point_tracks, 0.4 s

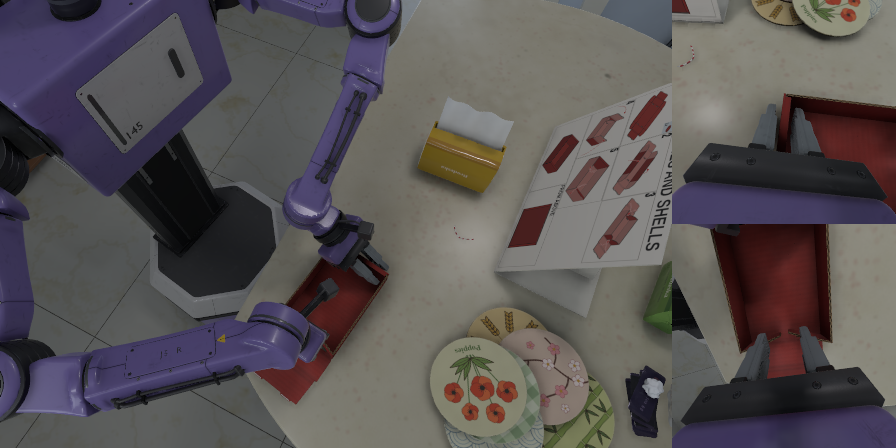R -51 190 747, 15 20 97, 84 50 -23, 44. L 79 94 822, 63 62 47, -59 77 -24, 24. Base. Camera 814, 1 -42 -91
0: (289.9, 331.6, 0.631)
1: (292.4, 318.6, 0.754)
2: (321.4, 338.2, 0.739)
10: (337.1, 233.5, 0.765)
11: (368.7, 279.3, 0.816)
12: (381.1, 261.6, 0.827)
base: (0.000, 0.000, 0.000)

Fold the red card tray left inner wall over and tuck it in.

0: (284.2, 335.5, 0.618)
1: (291.1, 322.3, 0.741)
2: (315.1, 343.1, 0.727)
10: (337.3, 231.7, 0.761)
11: (362.3, 283.3, 0.810)
12: (379.2, 259.3, 0.831)
